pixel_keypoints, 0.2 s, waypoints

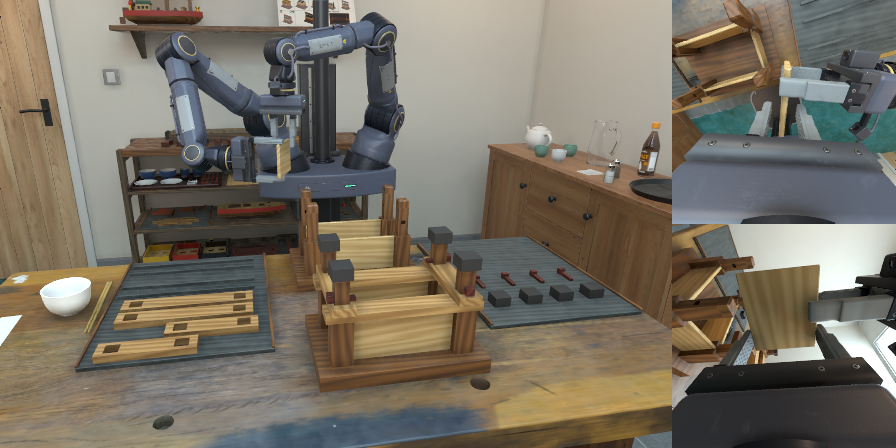R -147 -164 1245, 99 6 -16, 0 -94 -34, 87. L -137 -215 1266, 0 94 33, -99 -6 16, 35. Base. Camera 562, 0 -94 -34

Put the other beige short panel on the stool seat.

R399400499444431498442375501 L446307501444376498452377502 B500500500
